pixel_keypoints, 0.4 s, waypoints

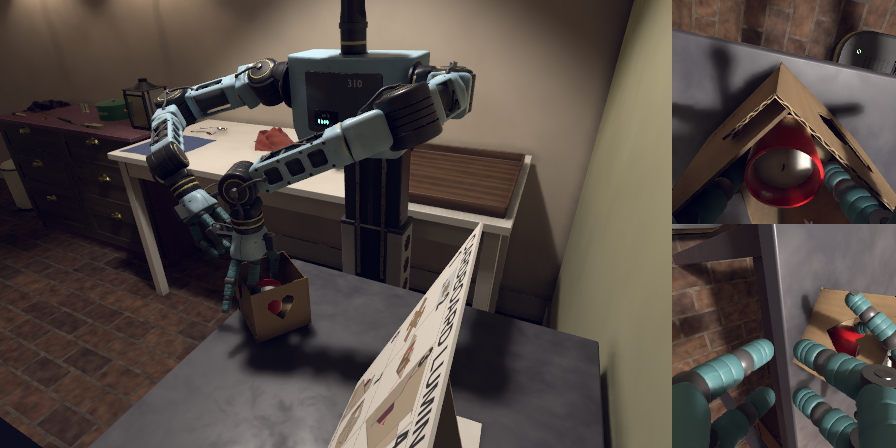R -251 49 911, 53 85 7, 64 -34 -69, 12, tips 19 -14 131, 19 14 131, -19 14 131, -19 -14 131. L -157 123 823, 4 88 48, 28 -47 84, 112, tips 18 91 117, 19 -90 116, -19 -33 133, -19 34 133. Base. Camera 567, -3 -88 -47

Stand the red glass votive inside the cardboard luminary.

R358463500t500500500i500501501m500500500r500500500 L414524512436573510407631511t500500500i500500500m500507500r500492499 B500500500
